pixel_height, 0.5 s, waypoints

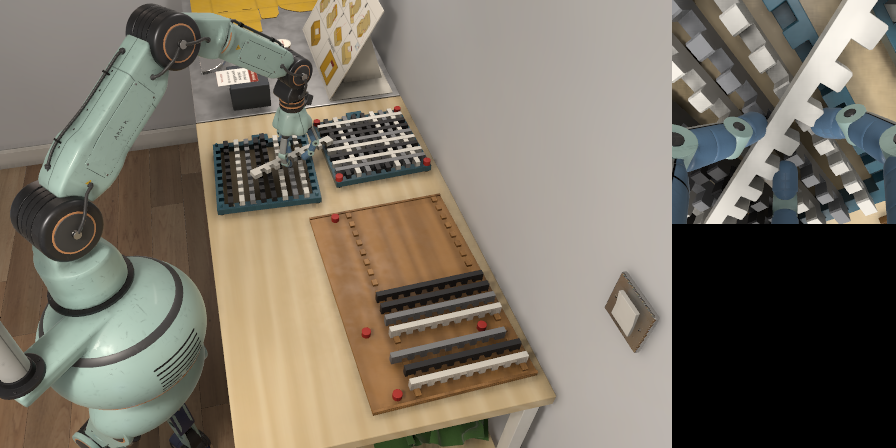R -110 1022 1226, -3 100 -1, 60 1 -80, 34, tips 0 -21 146, 23 14 145, -23 14 146. Base. Camera 1073, 0 72 69, 100 0 0

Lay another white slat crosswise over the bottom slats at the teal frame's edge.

R316157080500511499485t500512495i498493498m504492497 B500500500
